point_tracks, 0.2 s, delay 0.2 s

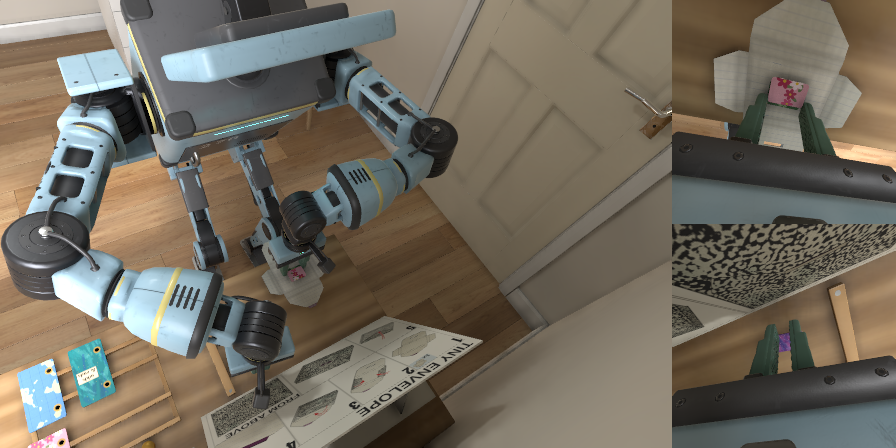R -147 273 773, -16 54 82, -93 20 -32, 14. L -98 96 914, -17 54 82, -85 34 -40, 37. Base. Camera 839, 17 -54 -83
0: (259.3, 346.0, 0.674)
1: (267.5, 361.2, 0.778)
2: (250.2, 366.8, 0.767)
10: (297.4, 238.5, 0.815)
11: (280.9, 270.0, 0.903)
12: (303.3, 260.3, 0.926)
base: (0.000, 0.000, 0.000)

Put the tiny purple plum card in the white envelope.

0: (258.8, 349.0, 0.690)
1: (266.9, 363.5, 0.794)
2: (249.9, 368.9, 0.784)
10: (297.4, 238.6, 0.815)
11: (281.4, 269.9, 0.903)
12: (303.0, 260.5, 0.925)
